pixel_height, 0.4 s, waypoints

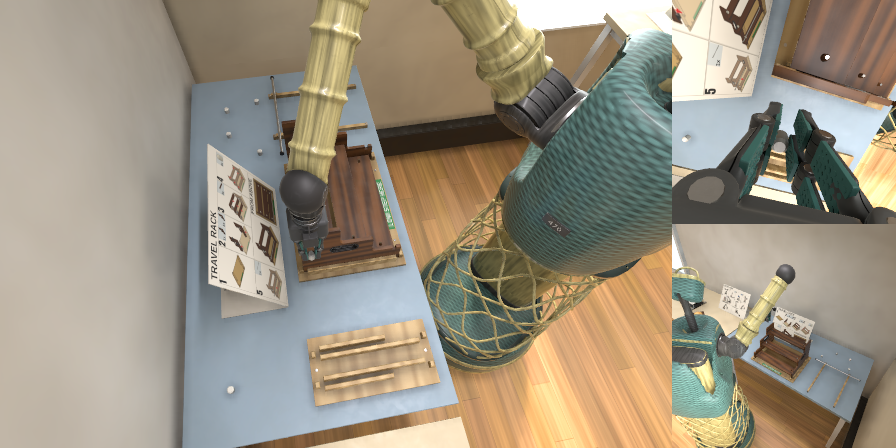R -62 788 384, -1 100 -1, 99 1 17, 16. Base. Camera 1059, 0 87 49, 100 0 0

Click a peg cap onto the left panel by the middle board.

R341214278501500499491 B500500500
